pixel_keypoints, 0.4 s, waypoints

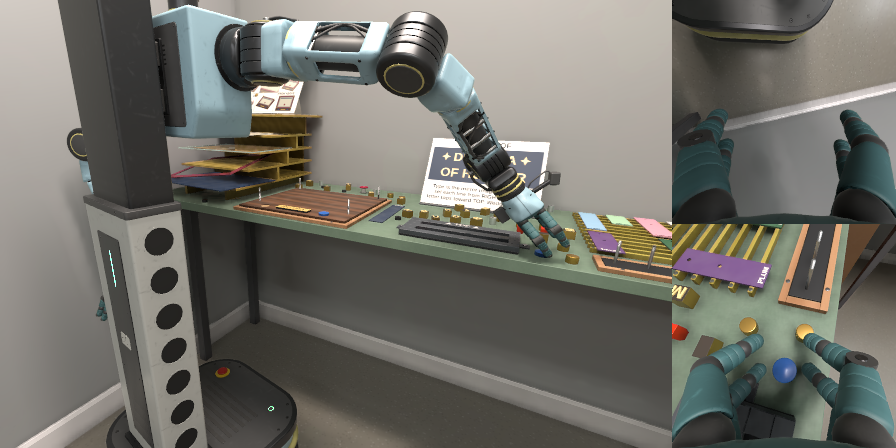R 457 38 740, 64 77 8, -22 28 -94, 40, tips 18 -28 130, 19 28 131, -19 28 131, -19 -28 131. L -676 274 1112, -13 98 14, -60 3 -80, 112, tips 19 66 131, 19 -66 131, -19 -66 131, -19 66 131. Base. Camera 1074, 2 -96 -29

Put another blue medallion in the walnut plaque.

R678464502705521506716536498t500500500i500500500m500496500r500504500 L292572500 B500500500
